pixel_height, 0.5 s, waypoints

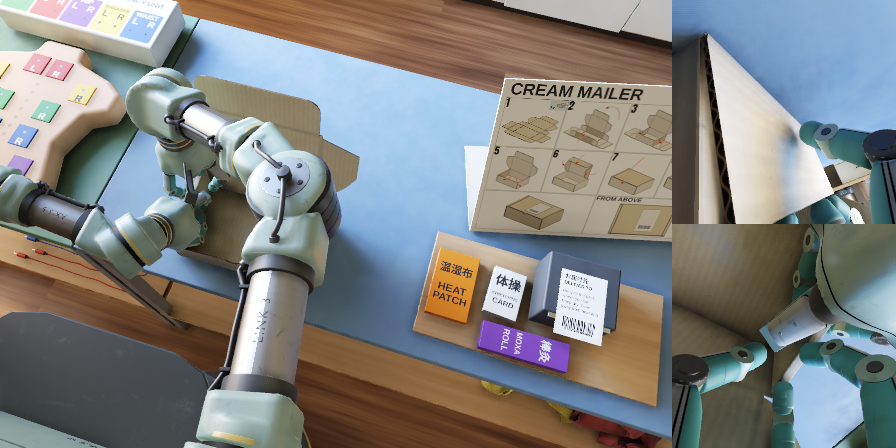R -240 832 447, -1 100 1, -96 -2 28, 31, tips 0 -24 147, 20 11 146, -20 11 146. L -254 886 414, 16 78 60, -96 0 26, 16, tips 0 22 144, 9 -8 142, -11 -8 143. Base. Camera 921, 1 92 40, 100 -1 0

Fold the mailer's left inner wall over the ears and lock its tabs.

R202185074499500498507t500500500i502507504m498506502 L196211033501500500539t500508503i530486505m484492504 B500500500
